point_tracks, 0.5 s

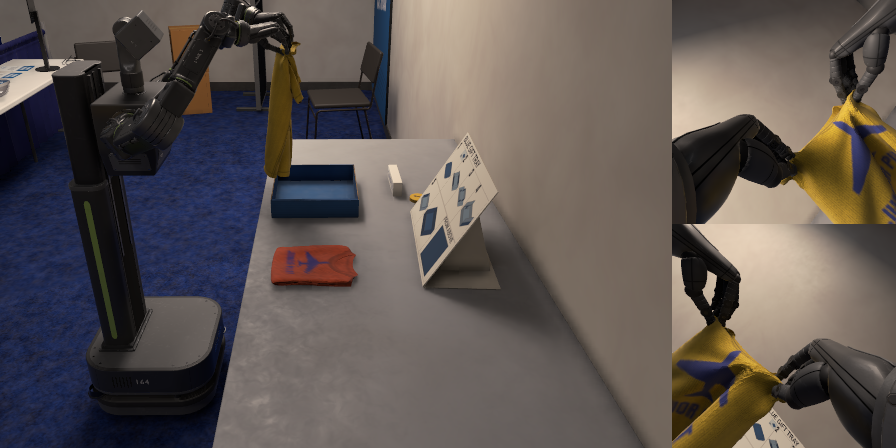R -141 -468 1569, 60 53 59, 67 -74 -2, 1, tips 13 34 104, 18 49 107, 0 46 106, -11 38 102, -23 41 92. L -142 -534 1695, 61 79 10, -68 45 58, 0, tips 12 -31 104, 19 -43 106, 4 -43 107, -11 -38 102, -23 -40 92. Base. Camera 808, 1 -89 -46
0: (251.9, 15.9, 1.497)
1: (279.9, 52.0, 1.569)
2: (285.1, 46.3, 1.568)
3: (0.013, 0.034, 0.104)
4: (0.018, 0.049, 0.107)
5: (0.000, 0.046, 0.106)
6: (-0.011, 0.038, 0.102)
7: (-0.023, 0.041, 0.092)
10: (260.6, 5.3, 1.683)
11: (284.0, 41.5, 1.701)
12: (288.3, 37.2, 1.689)
13: (0.012, -0.031, 0.104)
14: (0.019, -0.043, 0.106)
15: (0.004, -0.043, 0.107)
16: (-0.011, -0.038, 0.102)
17: (-0.023, -0.040, 0.092)
base: (0.000, 0.000, 0.000)

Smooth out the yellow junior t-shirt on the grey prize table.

0: (256.2, 16.1, 1.503)
1: (284.0, 51.9, 1.574)
2: (289.0, 46.4, 1.574)
3: (0.018, 0.070, 0.082)
4: (0.016, 0.024, 0.094)
5: (0.004, 0.034, 0.099)
6: (-0.011, 0.039, 0.102)
10: (264.4, 5.5, 1.689)
11: (287.7, 41.6, 1.706)
12: (292.1, 37.3, 1.695)
13: (0.018, -0.068, 0.082)
14: (0.014, -0.018, 0.092)
15: (0.004, -0.029, 0.099)
